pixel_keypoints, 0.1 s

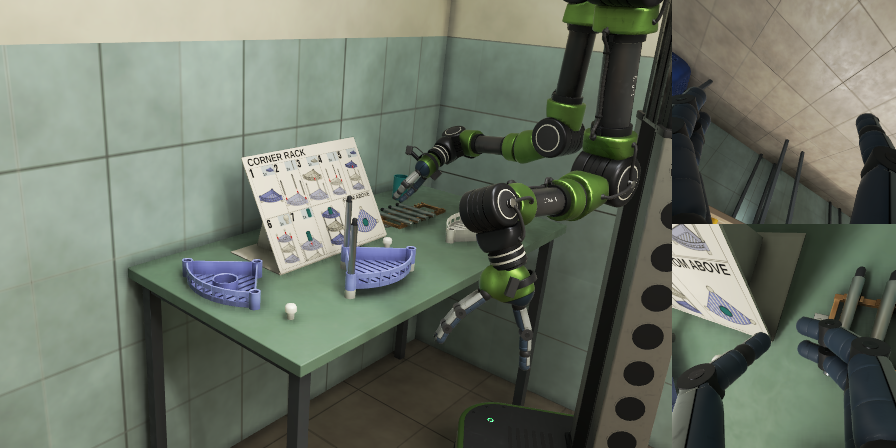R 185 -85 1888, -67 71 21, 30 0 95, 23, tips 0 -21 145, 12 19 147, -12 19 147. L 247 207 1083, -32 94 14, 95 32 -2, 126, tips 0 75 145, 12 -74 147, -12 -74 147. Base. Camera 660, 5 -94 -34

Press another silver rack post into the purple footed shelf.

R587397528565448536570448530t500501500i500501500m500500500 L670583500686703500604661500 B500500500
